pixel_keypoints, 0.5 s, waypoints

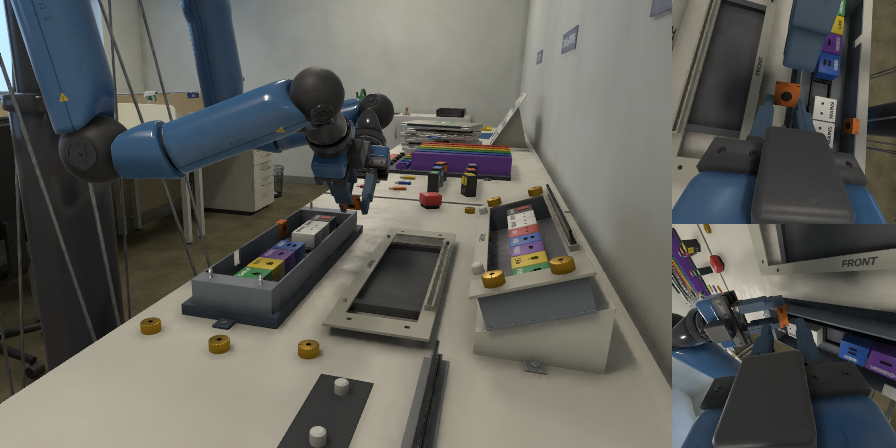R 17 -63 885, 19 50 84, -21 86 -46, 34. L 34 -36 949, -21 87 -45, -96 -10 25, 29. Base. Camera 1118, 2 -96 -27

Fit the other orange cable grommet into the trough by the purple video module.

R495379500512425500506464500 L528393498505469497528471497 B500500500
